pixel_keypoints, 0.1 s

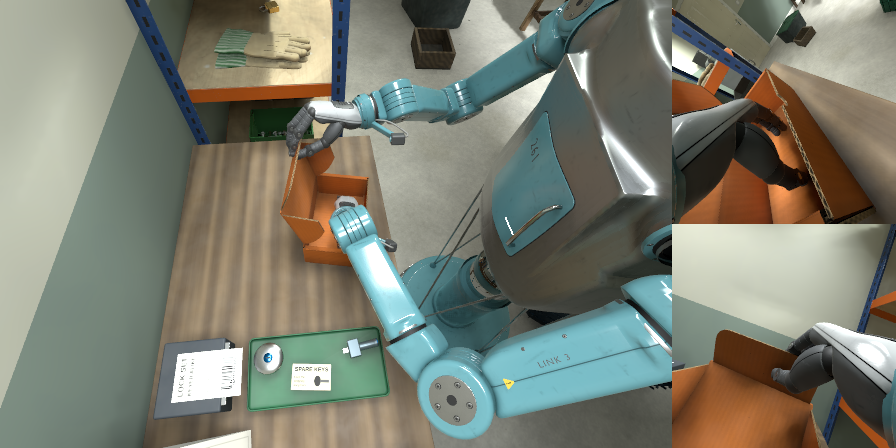R -75 -140 604, -66 69 31, -70 -41 -58, 0, tips 18 42 122, 21 55 125, 4 52 126. L 14 10 761, -17 47 87, -2 88 -48, 72, tips 13 -4 124, 20 -90 126, 4 -92 126. Base. Camera 684, 2 -49 -87

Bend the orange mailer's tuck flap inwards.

R505343557464410541458402539t498509497i499485494m501491495 L515471509504536506505482510t502501500i501499500m500501500 B500500500
